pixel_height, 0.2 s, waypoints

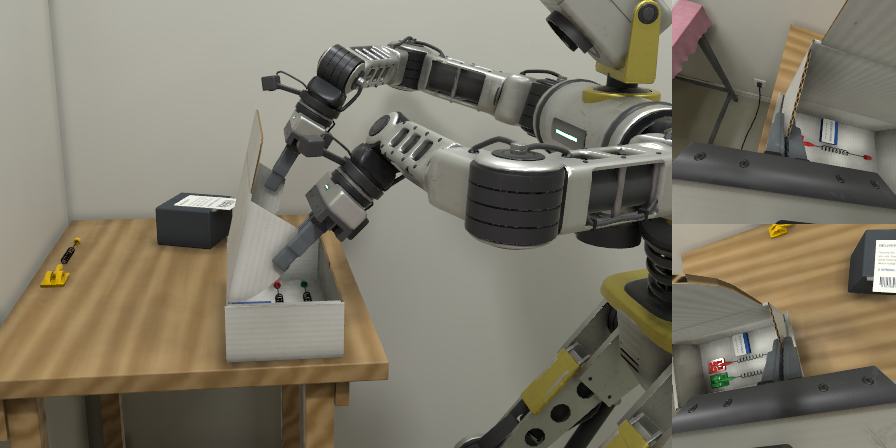R -98 309 1246, -51 86 -5, -9 0 100, 2. L -65 344 977, -69 72 -10, -15 -1 99, 2. Base. Camera 485, 0 29 96, 100 -1 0

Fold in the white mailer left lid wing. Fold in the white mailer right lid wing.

R281188163498500517501 L289266128497500517501 B500500500
